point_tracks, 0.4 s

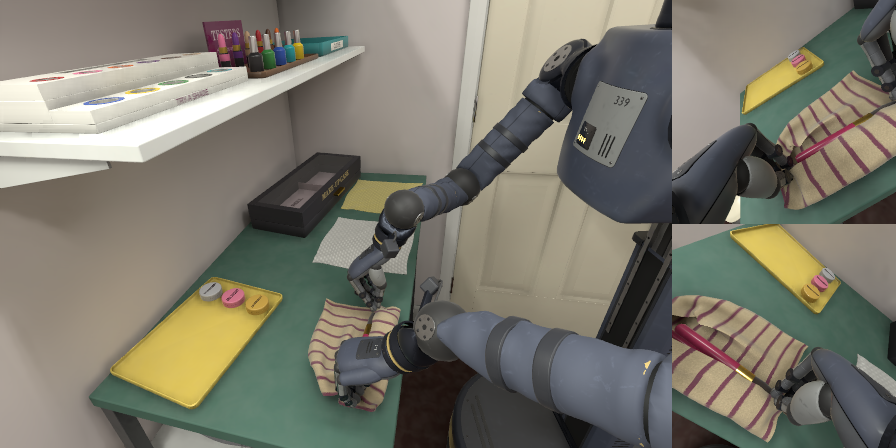R 81 168 760, 28 89 35, -92 15 36, 0, tips 15 43 123, 24 48 125, 4 46 125, -13 47 121, -28 49 109. L 41 265 598, 1 81 59, 96 16 -24, 0, tips 14 -45 123, 24 -48 125, 3 -45 124, -13 -47 122, -27 -49 109. Base. Camera 1021, -6 -86 -50
0: (358.7, 253.5, 0.718)
1: (377.8, 302.0, 0.756)
2: (368.8, 302.7, 0.763)
3: (0.015, 0.043, 0.123)
4: (0.024, 0.048, 0.125)
5: (0.004, 0.046, 0.125)
6: (-0.013, 0.047, 0.121)
7: (-0.028, 0.049, 0.109)
10: (361.7, 337.0, 0.528)
11: (365.4, 383.2, 0.596)
12: (353.7, 380.1, 0.601)
13: (0.014, -0.045, 0.123)
14: (0.024, -0.048, 0.125)
15: (0.003, -0.045, 0.124)
16: (-0.013, -0.047, 0.122)
17: (-0.027, -0.049, 0.109)
base: (0.000, 0.000, 0.000)

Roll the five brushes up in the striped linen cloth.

0: (357.5, 249.2, 0.713)
1: (376.8, 298.2, 0.752)
2: (367.7, 298.9, 0.759)
3: (0.018, 0.059, 0.116)
4: (0.020, 0.038, 0.120)
5: (0.005, 0.041, 0.122)
10: (359.2, 331.5, 0.524)
11: (363.2, 378.7, 0.592)
12: (351.5, 375.5, 0.597)
13: (0.017, -0.062, 0.116)
14: (0.020, -0.037, 0.120)
15: (0.004, -0.041, 0.122)
17: (-0.027, -0.050, 0.109)
